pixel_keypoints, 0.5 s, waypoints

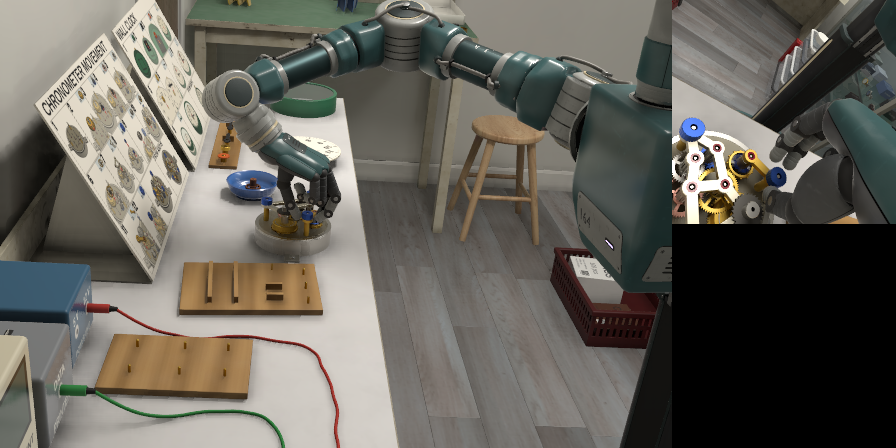R -43 -19 1327, 4 90 42, 100 0 -9, 22, tips 15 28 124, 23 65 125, 7 66 125, -10 40 66, -21 39 59. Camera 623, 8 -90 -43

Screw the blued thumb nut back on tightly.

R468374500462481500483481501t500502500i500495500m500495500l499500500
